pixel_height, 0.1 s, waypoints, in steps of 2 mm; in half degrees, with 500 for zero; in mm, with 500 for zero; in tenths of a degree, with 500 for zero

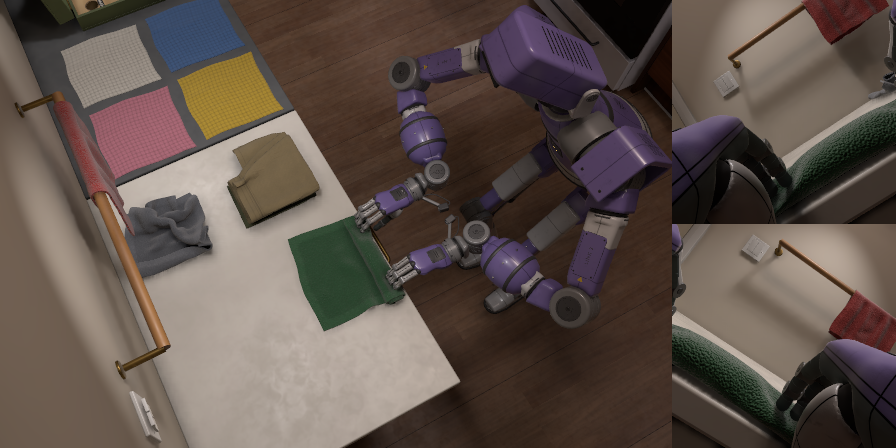R 86 1606 770, -58 74 -34, -66 -67 -34, 46, tips 15 17 124, 21 77 125, 3 78 126, -12 78 121. L 155 1606 629, -61 74 -27, 66 67 34, 46, tips 15 -17 124, 21 -77 126, 3 -77 126, -13 -78 121. Base. Camera 2415, 0 90 44, 100 0 0

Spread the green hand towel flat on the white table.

R370227401488500522499t499500500i500499500m501499499r500499501 L398276401488500522499t500500500i500501500m501501500r500500500 B500500500
